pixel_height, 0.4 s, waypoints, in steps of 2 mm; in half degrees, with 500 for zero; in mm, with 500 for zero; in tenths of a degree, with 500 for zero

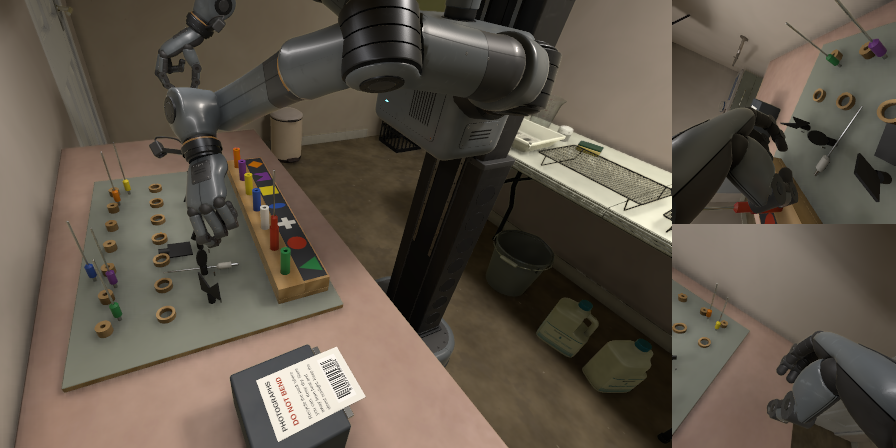R -364 288 905, 0 100 0, -94 0 -33, 35, tips 17 21 124, 26 73 125, 6 72 125, -13 40 67. L -159 405 474, 38 92 -2, -10 6 99, 11, tips 17 -27 108, 26 -66 109, 6 -44 75, -13 -41 67. Base. Camera 1315, 6 60 79, 100 -10 0

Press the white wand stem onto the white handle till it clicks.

R182085513t500500500i500500500m500500500r500500499 L226244443496466509499t500500499i500500500m500500500r500500500 B500500500
